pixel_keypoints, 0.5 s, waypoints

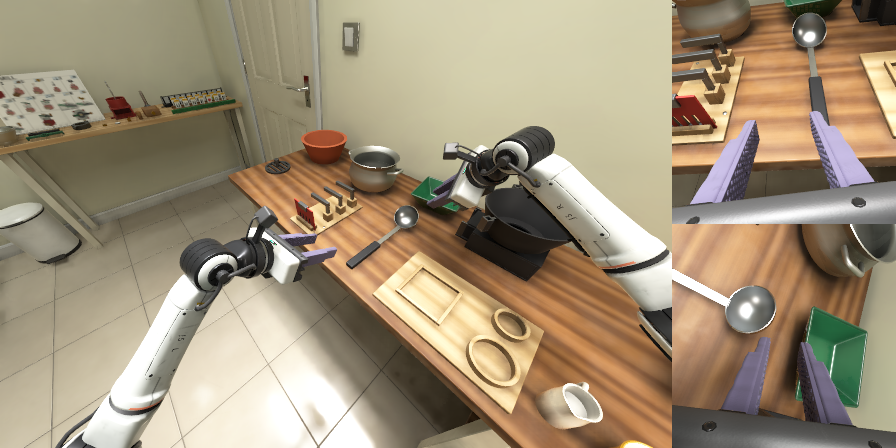R 274 -72 614, -10 18 98, 50 -84 20, 30. L -36 52 539, 58 -3 82, 74 45 -51, 56. Base. Head 0 42. Camera 488, 0 -74 -67

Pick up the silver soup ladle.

R619439588596471577604449569 L495521583537531559515507561 B500500500
